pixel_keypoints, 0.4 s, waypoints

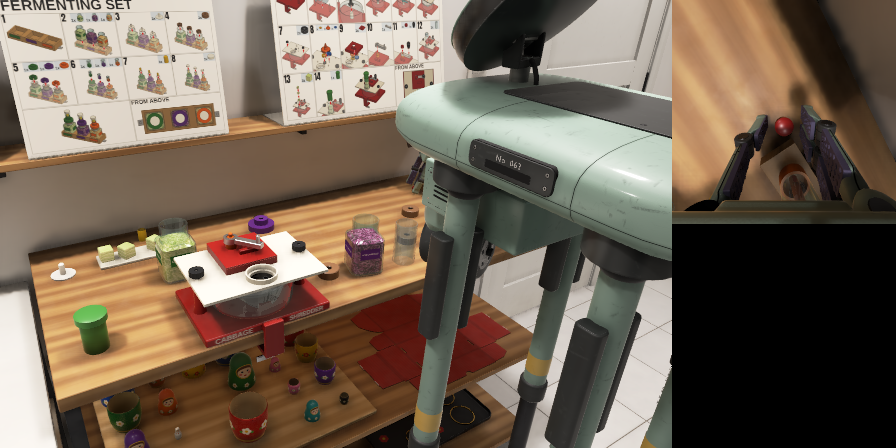R 248 -124 1654, -32 79 53, 1 -56 83, 42. Base. Camera 632, 3 -90 -44

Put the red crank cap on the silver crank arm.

R594389500578441510577436490 B500500500
